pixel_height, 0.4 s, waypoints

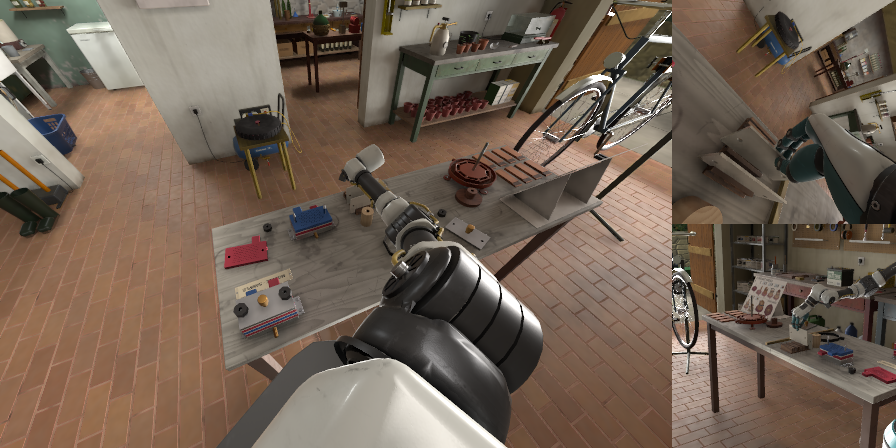R 109 607 750, 29 95 13, -42 1 91, 0, tips 15 40 124, 23 54 125, 5 54 125, -10 41 58, -22 41 52. Base. Head -50 49. Camera 729, 0 76 66, 100 0 0

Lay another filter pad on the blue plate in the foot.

R352177148504463475501t502516494i499492497m500493497r499501499l500500500 B500500500 E500500
